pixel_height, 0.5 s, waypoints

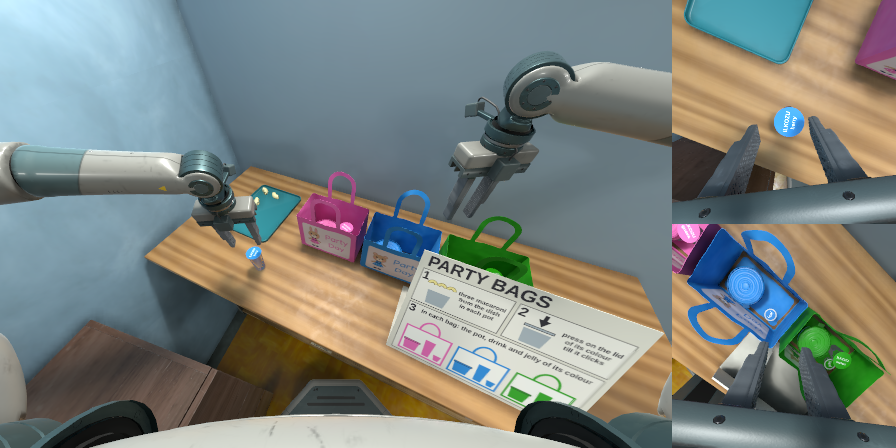R 283 370 360, 0 100 0, 99 0 15, 39. L -261 518 387, -2 99 13, 99 0 11, 62. Base. Head 0 49. Camera 665, 0 75 66, 100 0 0

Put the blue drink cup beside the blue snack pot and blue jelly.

R530215291499525500500 L247240144501500499500 B500500500
